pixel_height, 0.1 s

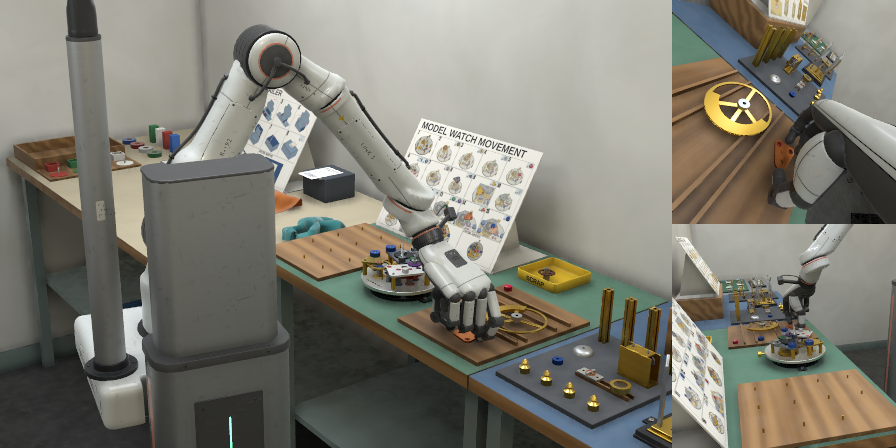R 252 861 1759, 1 100 0, 70 -1 -71, 31, tips 22 30 158, 23 102 159, 9 62 105, -14 57 94, -30 55 84. Base. Camera 872, 0 34 94, 100 0 0

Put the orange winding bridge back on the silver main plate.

R463336009500500500499t501501500i500500501m500500500r500500500l500500500
